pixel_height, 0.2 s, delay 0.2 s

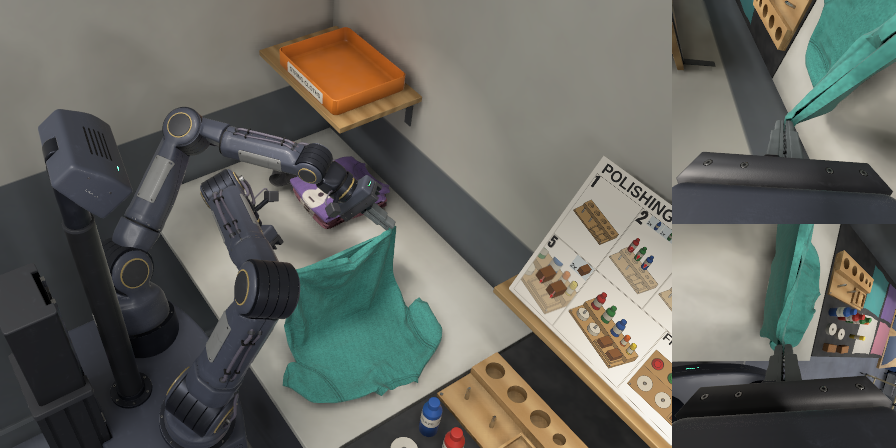R -89 1182 1000, 48 84 -25, 67 -53 -52, 2. L 152 1185 1160, 76 61 -20, -59 79 16, 2. Base. Camera 1404, 2 72 70, 100 -3 0

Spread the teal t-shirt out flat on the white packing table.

R265274168511510506499 L372225166504501512499
